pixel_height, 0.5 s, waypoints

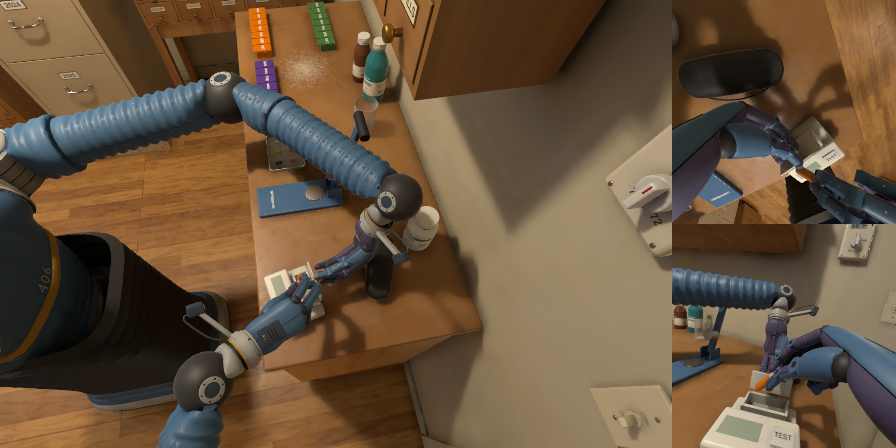R -66 653 204, 22 67 71, 86 -48 18, 7, tips 15 30 144, 24 52 143, 6 52 143, -10 36 58. L -19 682 236, -83 35 -44, -31 -94 -16, 8, tips 15 -27 144, 23 -50 142, 6 -50 142, -10 -46 137. Camera 765, 1 88 47, 100 -1 0

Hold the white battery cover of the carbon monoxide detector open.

R298286095499502503493t501508500i499497498m500495497r500500500 L322275080501500499492t501486500i499503499m500502499r500500500
